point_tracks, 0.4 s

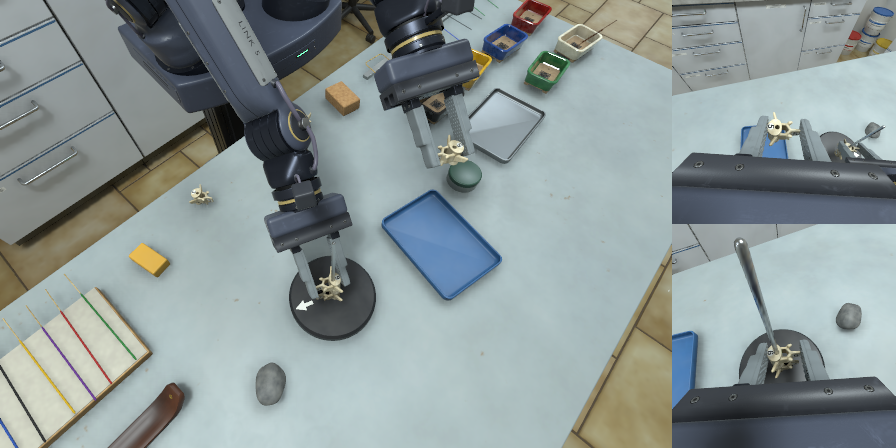R -12 86 569, 29 93 21, -92 34 -22, 39. L 139 -90 483, 32 94 13, -91 34 -22, 39. Camera 611, 2 -50 -87
0: (301.4, 204.4, 0.543)
1: (345.2, 274.4, 0.575)
2: (308.0, 289.2, 0.563)
10: (418.7, 54.9, 0.467)
11: (426.7, 158.2, 0.477)
12: (467.1, 143.8, 0.489)

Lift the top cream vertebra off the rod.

0: (302.2, 209.8, 0.556)
1: (343.7, 278.6, 0.587)
2: (310.4, 292.0, 0.575)
10: (418.7, 54.7, 0.468)
11: (428.5, 157.3, 0.477)
12: (465.5, 144.1, 0.489)
